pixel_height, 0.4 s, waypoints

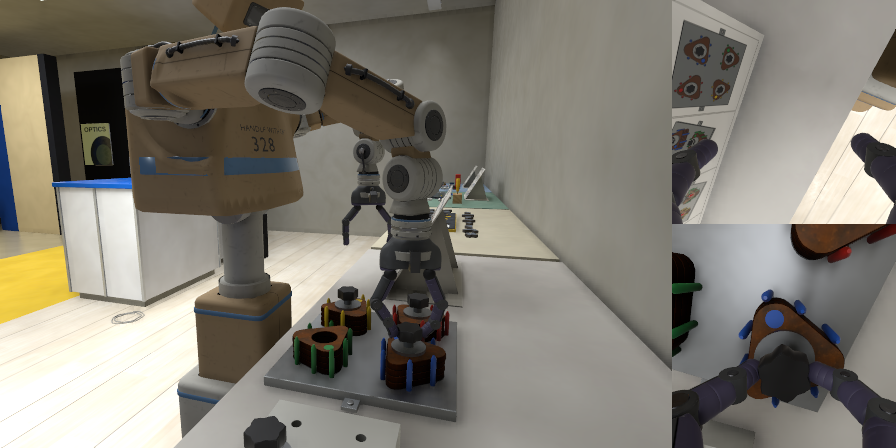R 113 263 561, 0 100 0, 100 0 0, 32, tips 0 -24 145, 0 25 146. L 86 216 1012, 0 100 0, -99 0 -12, 102, tips 0 60 146, 0 -59 147. Base. Camera 352, 0 17 99, 100 0 0

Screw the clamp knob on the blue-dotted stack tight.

R408328089500511500510t500494501i500506500 L367239136t500500500i500499500 B500500500
